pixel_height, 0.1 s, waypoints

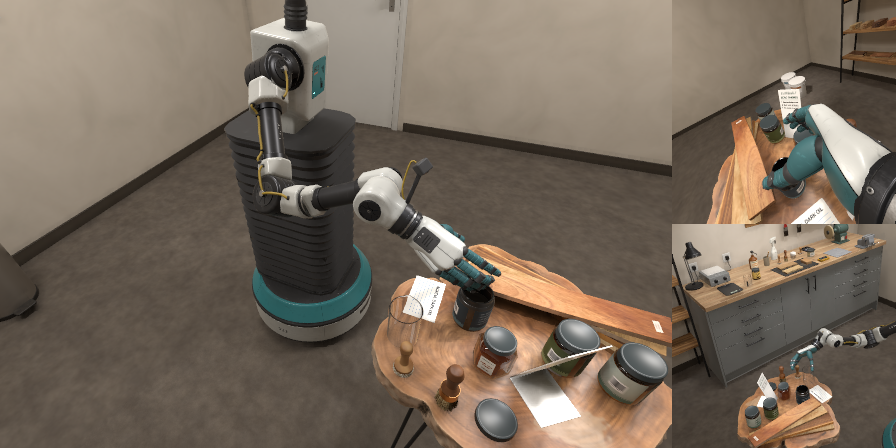R 256 506 510, 78 59 23, 31 -3 -95, 92, tips 15 -7 124, 21 100 125, 4 100 125, -12 101 122, -28 101 104. Camera 721, -2 64 77, 100 3 0

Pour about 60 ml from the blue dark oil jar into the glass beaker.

R471267176502505502501t500499500i500500500m500500500r500501500l500501500
